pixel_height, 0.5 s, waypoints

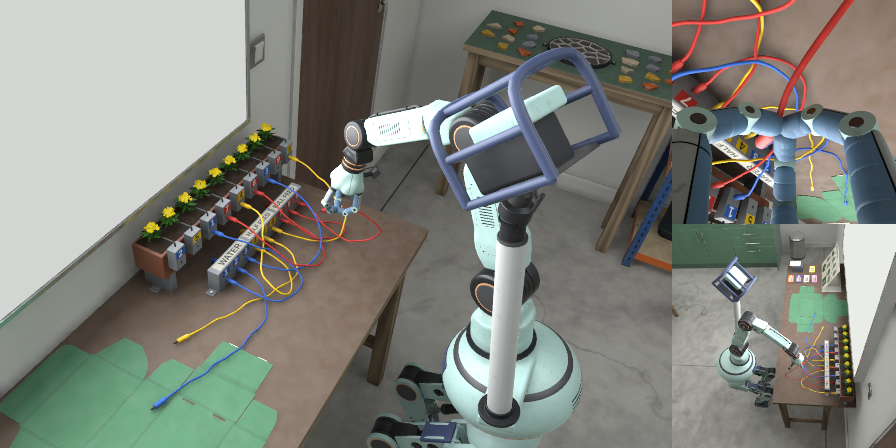R 89 1071 1286, -18 98 -1, 5 -1 -100, 0, tips 0 -9 132, 3 3 133, -6 4 132. Base. Camera 1228, 5 65 75, 100 -8 0

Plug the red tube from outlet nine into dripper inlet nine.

R318182157502548506530t500524477i469481459m527484464 B500500500
